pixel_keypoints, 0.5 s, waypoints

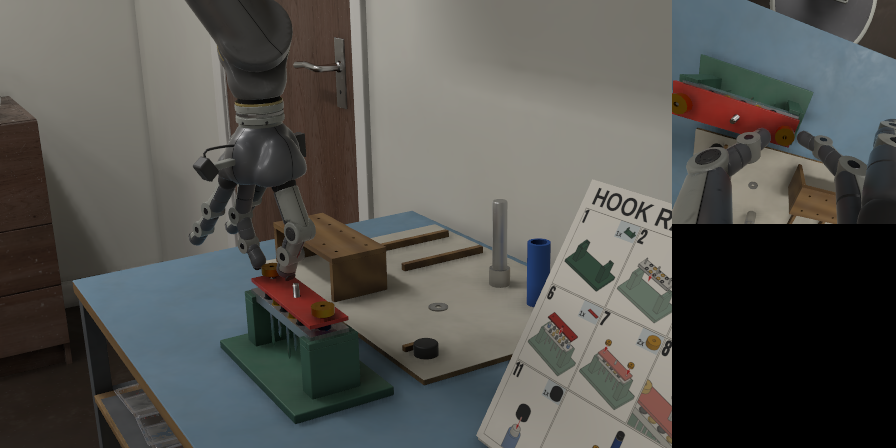R -84 42 1221, 5 95 31, -67 -19 71, 35, tips 0 -30 176, 30 122 159, 0 28 178, -30 122 159. Base. Camera 540, -5 -95 -31

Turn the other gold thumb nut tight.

R428418502446558503424547500t500505500i500503498m500494500r500503498 B500500500
